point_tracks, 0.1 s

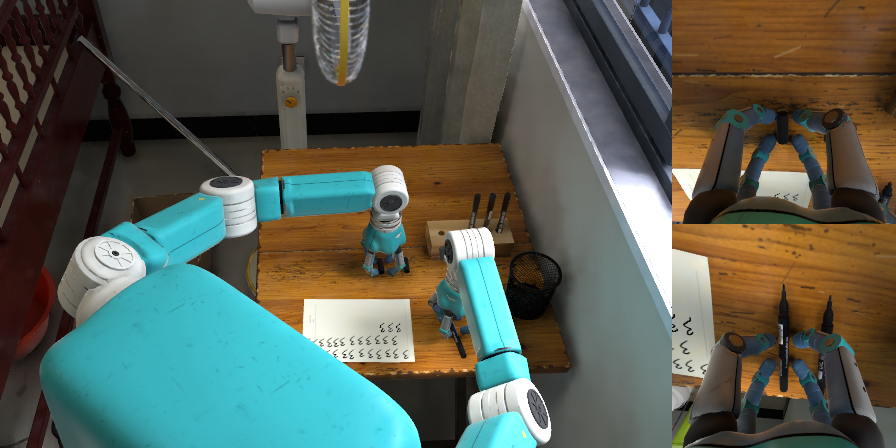R 223 188 1317, 0 69 73, 84 40 -37, 30, tips 0 -21 123, 21 0 123, 0 22 123, -22 0 123. L 94 83 1425, -1 68 73, 67 -54 51, 29, tips 0 21 123, 22 0 123, 0 -21 123, -21 0 123. Base. Camera 1773, 0 -68 -73
0: (460.8, 282.9, 1.229)
1: (440.7, 316.6, 1.326)
2: (464.3, 328.3, 1.307)
3: (0.000, -0.021, 0.123)
4: (0.021, 0.000, 0.123)
5: (0.000, 0.022, 0.123)
6: (-0.022, 0.000, 0.123)
10: (384.1, 223.6, 1.337)
11: (388.3, 256.9, 1.437)
12: (373.0, 270.4, 1.412)
13: (0.000, 0.021, 0.123)
14: (0.022, 0.000, 0.123)
15: (0.000, -0.021, 0.123)
16: (-0.021, 0.000, 0.123)
base: (0.000, 0.000, 0.000)

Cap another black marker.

0: (460.4, 285.7, 1.236)
1: (440.4, 319.0, 1.332)
2: (463.9, 330.7, 1.314)
4: (0.022, 0.000, 0.123)
6: (-0.021, 0.000, 0.123)
10: (383.8, 224.7, 1.340)
11: (388.1, 257.8, 1.440)
12: (372.5, 271.6, 1.414)
13: (0.000, 0.021, 0.124)
15: (0.000, -0.022, 0.123)
16: (-0.022, 0.000, 0.123)
